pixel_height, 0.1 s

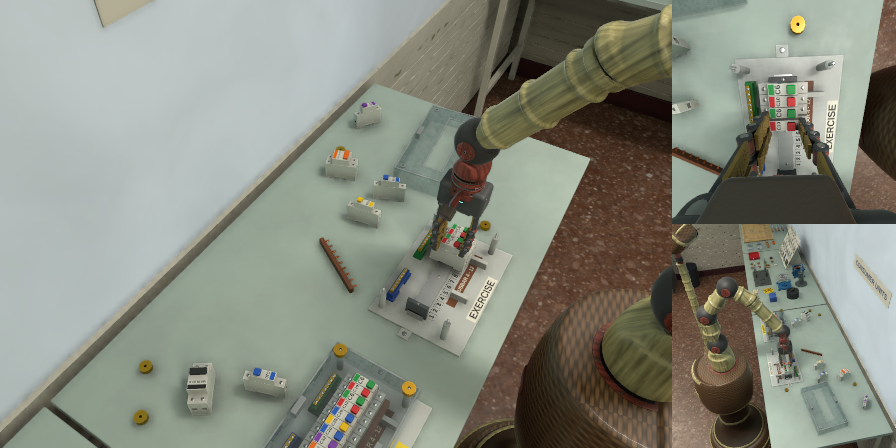R 249 889 752, -1 100 1, 85 1 -53, 43. Base. Camera 975, 0 74 67, 100 0 0

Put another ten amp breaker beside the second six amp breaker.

R450245074500501500490 B500500500
